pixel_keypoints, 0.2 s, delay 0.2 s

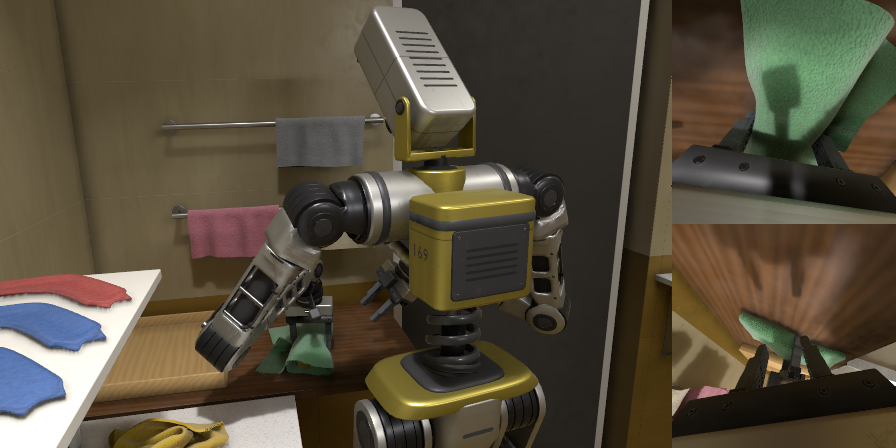R 87 212 1192, -65 71 28, 38 62 -69, 45. L -60 295 1175, 3 93 36, -100 3 3, 71. Base. Camera 571, -3 -97 -23

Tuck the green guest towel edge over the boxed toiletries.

R566577500528611500539640500 L472607498458671498491670498
